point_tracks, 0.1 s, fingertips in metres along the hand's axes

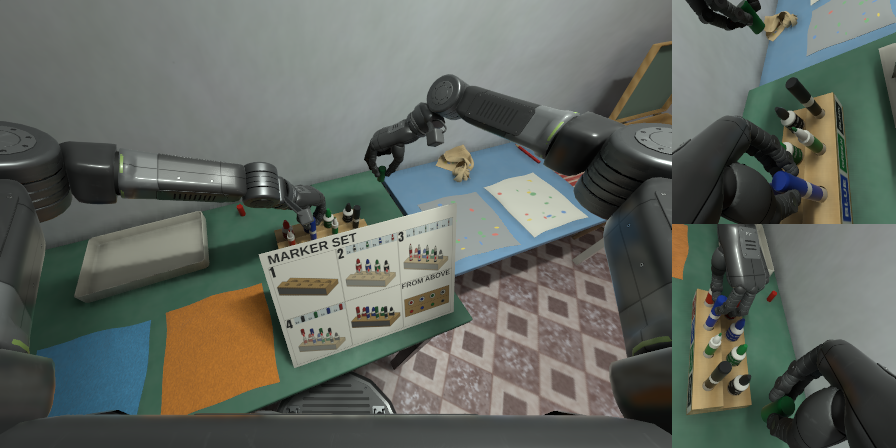R 118 -136 667, 0 61 79, -97 -21 15, 11, tips 14 33 124, 23 57 126, 6 61 125, -10 43 56, -22 42 51. L -63 -4 683, -1 61 79, -67 58 -46, 11, tips 14 -32 124, 23 -57 125, 6 -59 125, -10 -43 56, -22 -41 51. Base. Head 0 52. Camera 675, 0 -61 -79
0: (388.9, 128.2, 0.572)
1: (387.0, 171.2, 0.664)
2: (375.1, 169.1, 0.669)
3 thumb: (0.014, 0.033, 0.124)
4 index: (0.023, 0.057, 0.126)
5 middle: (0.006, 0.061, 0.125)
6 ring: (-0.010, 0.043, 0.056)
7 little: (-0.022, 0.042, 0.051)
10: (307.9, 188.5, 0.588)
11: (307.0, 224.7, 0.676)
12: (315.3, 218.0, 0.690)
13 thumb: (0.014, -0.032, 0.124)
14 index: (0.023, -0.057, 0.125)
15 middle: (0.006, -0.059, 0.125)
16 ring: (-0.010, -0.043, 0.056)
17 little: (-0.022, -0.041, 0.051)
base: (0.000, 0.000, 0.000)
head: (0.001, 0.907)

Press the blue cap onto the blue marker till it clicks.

0: (389.0, 128.2, 0.572)
1: (384.9, 170.9, 0.665)
2: (377.2, 169.5, 0.668)
3 thumb: (0.016, 0.048, 0.119)
4 index: (0.022, 0.049, 0.123)
5 middle: (0.006, 0.053, 0.122)
6 ring: (-0.010, 0.043, 0.055)
7 little: (-0.021, 0.041, 0.051)
10: (307.9, 188.5, 0.588)
11: (308.4, 223.5, 0.678)
12: (313.8, 219.1, 0.687)
13 thumb: (0.014, -0.033, 0.124)
14 index: (0.023, -0.056, 0.125)
15 middle: (0.006, -0.058, 0.125)
17 little: (-0.021, -0.041, 0.052)
